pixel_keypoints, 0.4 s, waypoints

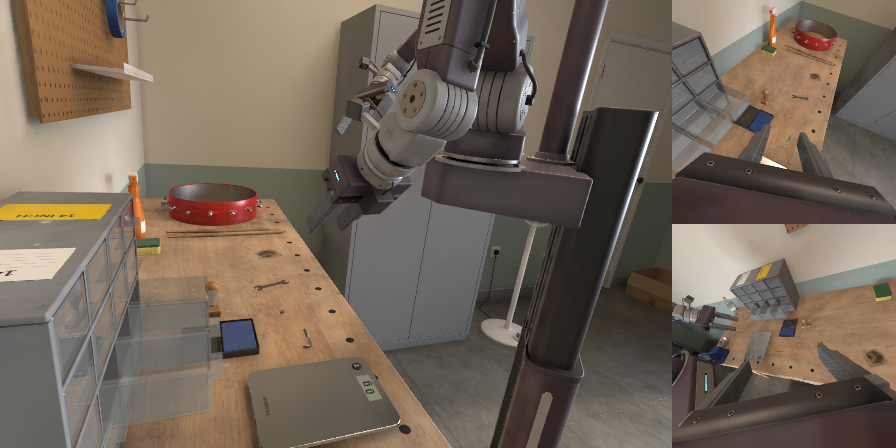R 53 -258 976, -46 78 -43, -69 -1 72, 110. L -12 -3 602, -46 48 75, 83 -7 56, 47. Camera 467, 9 -95 -29

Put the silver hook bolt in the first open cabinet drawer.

R538309500538345500502358500 L500525687492576645467581674
